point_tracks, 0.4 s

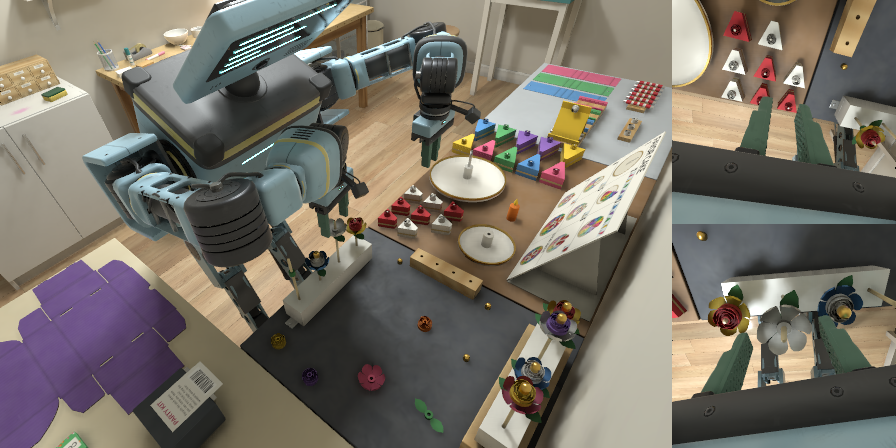R -3 -6 918, 7 73 68, -52 61 -60, 68. L 228 -159 978, 7 72 69, -64 56 -52, 24. Base. Camera 819, -7 -73 -68
0: (329.7, 177.9, 0.836)
1: (343.6, 209.0, 0.944)
2: (323.4, 232.2, 0.891)
10: (433.4, 113.0, 0.895)
11: (423.9, 162.1, 0.966)
12: (433.5, 153.4, 0.989)
base: (0.000, 0.000, 0.000)

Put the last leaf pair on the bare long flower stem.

0: (337.8, 182.5, 0.797)
1: (352.8, 214.9, 0.903)
2: (329.9, 238.6, 0.853)
10: (433.4, 113.0, 0.895)
11: (423.9, 162.1, 0.966)
12: (433.4, 153.4, 0.989)
